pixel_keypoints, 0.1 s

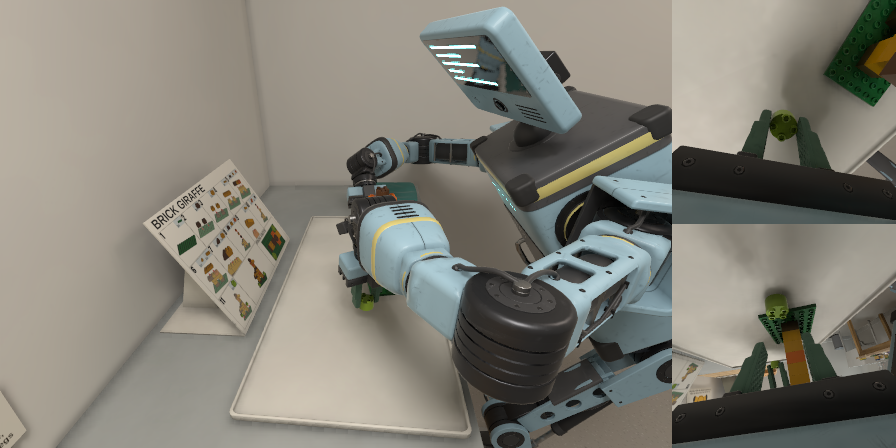R 100 12 987, 11 94 -34, 99 -9 8, 44. L 62 154 737, -3 80 60, 93 -20 32, 32. Base. Camera 531, -5 -90 -44

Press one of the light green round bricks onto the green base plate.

R529456501523517501546514501 L567532526567593522551602523 B500500500
